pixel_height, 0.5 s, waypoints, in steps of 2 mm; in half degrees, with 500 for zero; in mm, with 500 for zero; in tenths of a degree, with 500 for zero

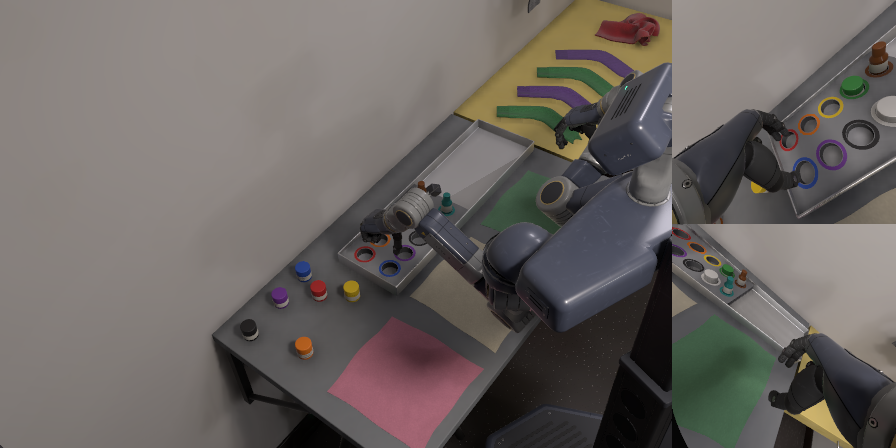R 469 1227 1377, 0 100 0, -79 0 62, 46, tips 15 16 124, 24 77 125, 7 77 125, -10 40 66, -22 39 59. L -20 1309 1176, 0 100 0, 70 0 -72, 58, tips 15 -10 124, 24 -83 125, 6 -83 125, -10 -40 66, -22 -39 60. Base. Camera 2207, -8 72 69, 99 11 0

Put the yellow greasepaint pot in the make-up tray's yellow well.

R574146490500500500501t500499500i500500500r500500500l500500499 L350273443500490500501t500500500i500500500m500500500r500500500l500500499 B500500500
